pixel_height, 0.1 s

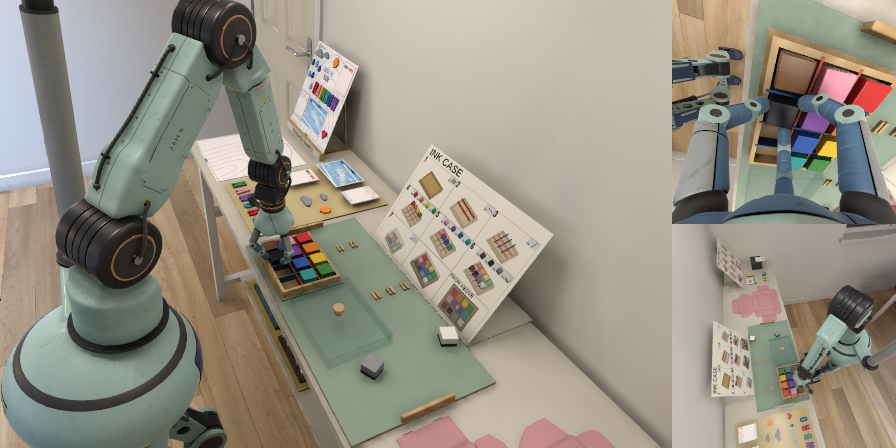R -118 790 950, 2 100 6, 98 -3 20, 38, tips 0 -27 146, 24 13 146, -23 14 146. Base. Camera 836, 2 59 81, 100 -4 0

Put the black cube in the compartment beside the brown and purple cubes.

R276252046500500500505t500496500i503502500m497502500 B500500500
